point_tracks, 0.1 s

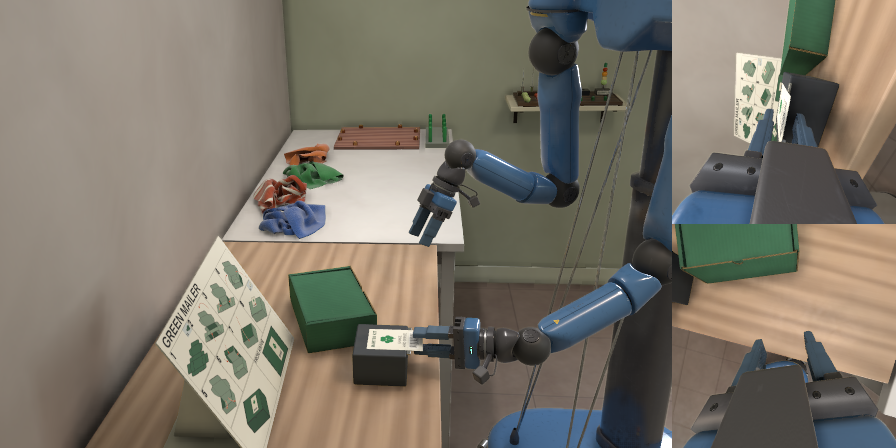R 212 29 1727, -40 88 24, -29 -37 88, 56. L 174 243 1432, -96 0 28, 11 92 37, 30. Base. Camera 871, -4 -92 -39
0: (440.6, 192.0, 1.699)
1: (425.6, 240.7, 1.694)
2: (413.6, 229.0, 1.761)
10: (477.6, 342.7, 1.398)
11: (419.6, 350.1, 1.441)
12: (418.0, 329.5, 1.422)
base: (0.000, 0.000, 0.000)

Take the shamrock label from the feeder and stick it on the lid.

0: (440.6, 192.2, 1.699)
1: (423.4, 238.8, 1.706)
2: (415.6, 231.3, 1.749)
10: (477.6, 342.5, 1.397)
11: (419.2, 344.0, 1.435)
12: (418.5, 335.2, 1.427)
